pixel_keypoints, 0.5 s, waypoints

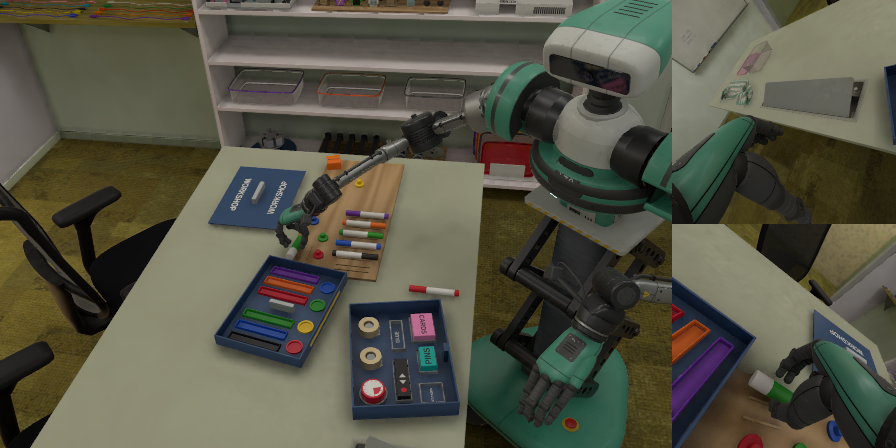R -114 53 1788, 5 78 63, -93 -19 31, 29, tips 15 25 124, 24 69 125, 7 69 125, -10 40 66, -21 39 60. L 365 290 1118, 5 78 63, 79 -42 46, 96, tips 15 12 123, 21 -106 124, 4 -106 125, -13 -107 122, -28 -104 102. Base. Camera 1196, -6 -77 -63

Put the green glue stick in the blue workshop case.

R454478502464531503452528500t500506500i500491500m500494500r500500499l500500499 L720680500 B500500500
